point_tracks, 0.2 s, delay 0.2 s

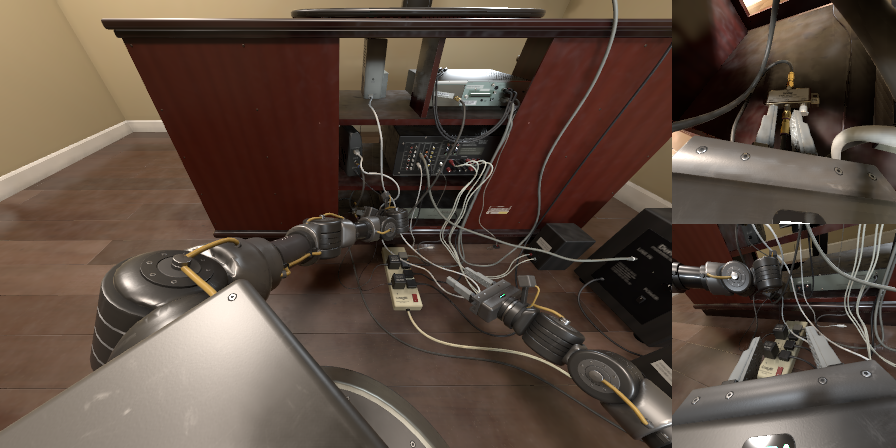R 344 146 619, -43 -39 81, 90 -29 33, 60. L 109 -42 943, -49 -15 86, 81 28 51, 20. Head 45 41. Camera 616, 0 -75 -66
0: (504.7, 306.2, 0.522)
1: (448.9, 281.4, 0.606)
2: (469.5, 270.7, 0.632)
10: (379.6, 216.6, 0.839)
11: (364.4, 214.4, 0.953)
12: (357.2, 211.5, 0.933)
head: (0.780, 0.722)

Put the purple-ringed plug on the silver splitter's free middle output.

0: (504.6, 306.2, 0.522)
1: (448.8, 281.4, 0.606)
2: (469.5, 270.7, 0.632)
10: (379.5, 214.8, 0.824)
11: (365.1, 213.0, 0.938)
12: (358.8, 211.3, 0.924)
head: (0.782, 0.721)
